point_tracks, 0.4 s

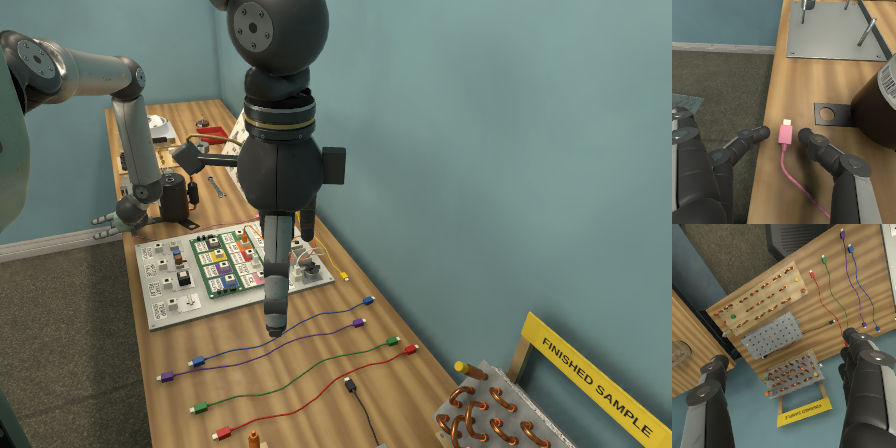R -55 44 464, -5 85 53, -2 -53 85, 126, tips 0 -75 145, 23 74 147, 0 74 147, -23 74 147. L -645 4 1415, -41 19 89, 89 -15 43, 31, tips 0 25 145, 23 -100 131, 0 -24 146, -23 -101 131. Base. Camera 807, 5 -85 -53
0: (280.0, 158.6, 0.401)
1: (275.3, 315.5, 0.402)
2: (286.8, 227.9, 0.526)
3: (0.000, -0.075, 0.145)
4: (0.023, 0.074, 0.147)
5: (0.000, 0.074, 0.147)
6: (-0.023, 0.074, 0.147)
10: (130.4, 216.7, 1.307)
11: (139.3, 223.0, 1.426)
12: (121.6, 225.5, 1.403)
13: (0.000, 0.025, 0.145)
14: (0.023, -0.100, 0.131)
15: (0.000, -0.024, 0.146)
16: (-0.023, -0.101, 0.131)
base: (0.000, 0.000, 0.000)

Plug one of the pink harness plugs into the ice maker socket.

0: (279.7, 159.3, 0.399)
1: (274.9, 316.6, 0.401)
2: (286.5, 228.4, 0.525)
10: (130.9, 221.5, 1.314)
11: (139.7, 227.5, 1.433)
12: (122.1, 230.0, 1.411)
14: (0.023, -0.103, 0.129)
16: (-0.023, -0.103, 0.129)
